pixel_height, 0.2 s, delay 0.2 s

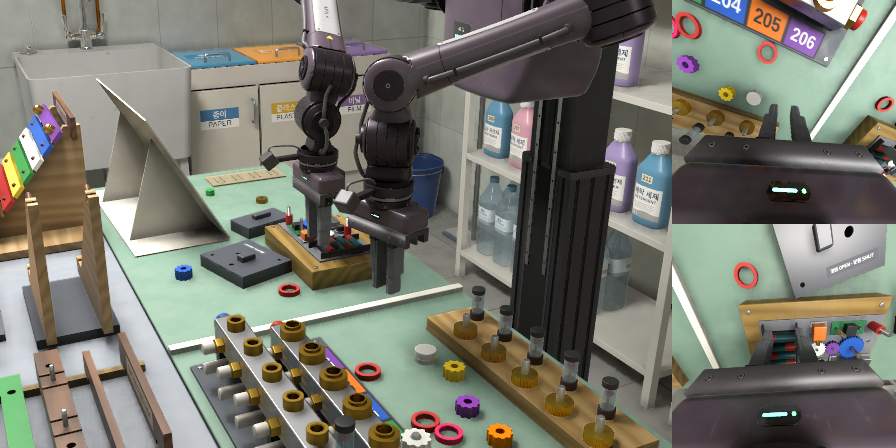R -30 540 1325, 0 100 0, -45 0 89, 32. L 72 505 1061, 0 100 0, -67 0 74, 18. Base. Camera 613, 0 37 93, 100 0 0

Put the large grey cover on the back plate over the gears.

R264233072500477500500 L385281108
